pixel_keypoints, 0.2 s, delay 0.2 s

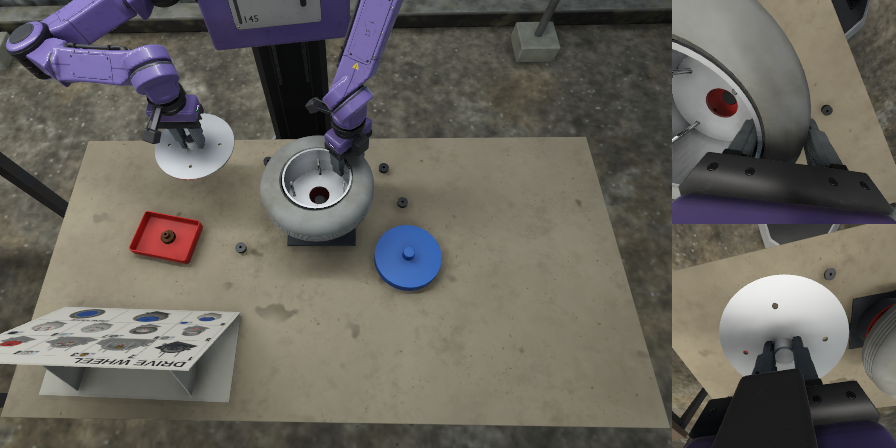R -321 -186 927, 3 42 91, 100 1 -4, 27. L 29 -146 954, 3 42 91, 72 -64 27, 56. Base. Camera 957, -3 -42 -91

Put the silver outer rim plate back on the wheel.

R335318499352373498361373500 L512372546517412535507425546 B500500500
